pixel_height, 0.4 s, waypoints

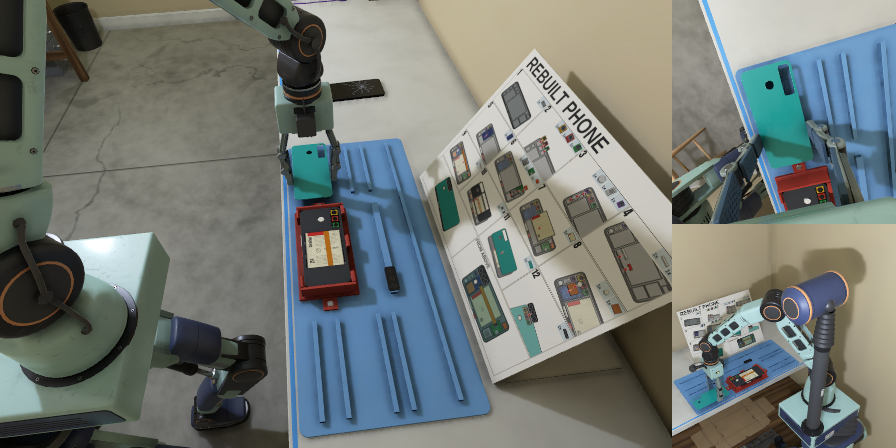R -67 550 583, 0 100 0, 99 0 11, 75. Camera 578, -2 78 63, 100 3 0

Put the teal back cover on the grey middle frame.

R313183064500500500497
